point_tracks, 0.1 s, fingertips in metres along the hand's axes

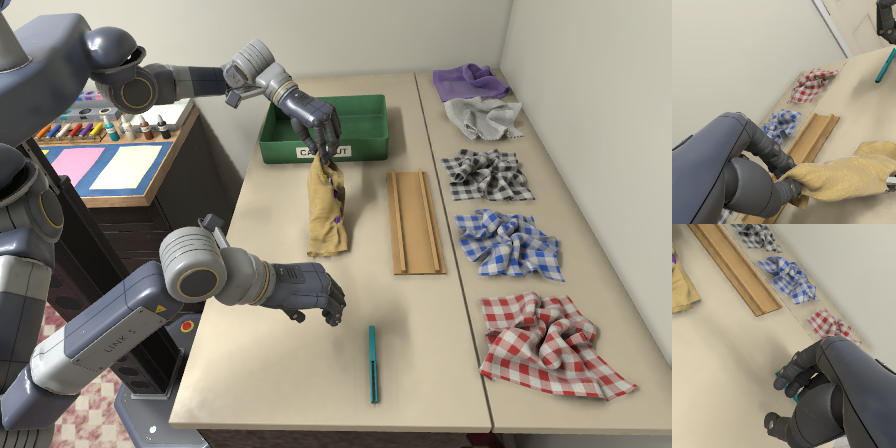R -38 137 659, 15 69 71, 91 -37 17, 24, tips 15 27 125, 21 66 126, 4 66 126, -12 67 122, -28 69 109. L -24 -140 857, 34 80 49, -72 -12 69, 0, tips 16 -36 125, 22 -51 126, 8 -50 125, -13 -47 122, -27 -49 109. Base. Camera 641, -7 -72 -70
0: (294.6, 262.5, 0.574)
1: (297.9, 315.0, 0.655)
2: (323.7, 303.7, 0.663)
3 thumb: (0.015, 0.027, 0.125)
4 index: (0.021, 0.066, 0.126)
5 middle: (0.004, 0.066, 0.126)
6 ring: (-0.012, 0.067, 0.122)
7 little: (-0.028, 0.069, 0.109)
10: (301.3, 99.9, 0.798)
11: (320.1, 155.0, 0.864)
12: (326.8, 155.0, 0.850)
13 thumb: (0.016, -0.036, 0.125)
14 index: (0.022, -0.051, 0.126)
15 middle: (0.008, -0.050, 0.125)
16 ring: (-0.013, -0.047, 0.122)
17 little: (-0.027, -0.049, 0.109)
base: (0.000, 0.000, 0.000)

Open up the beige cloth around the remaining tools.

0: (294.6, 262.7, 0.573)
1: (297.9, 315.2, 0.655)
2: (323.6, 303.8, 0.663)
3 thumb: (0.016, 0.027, 0.125)
7 little: (-0.027, 0.069, 0.109)
10: (299.5, 96.2, 0.791)
11: (319.4, 152.3, 0.855)
12: (326.1, 152.1, 0.841)
13 thumb: (0.021, -0.075, 0.103)
14 index: (0.018, -0.027, 0.114)
15 middle: (0.005, -0.039, 0.119)
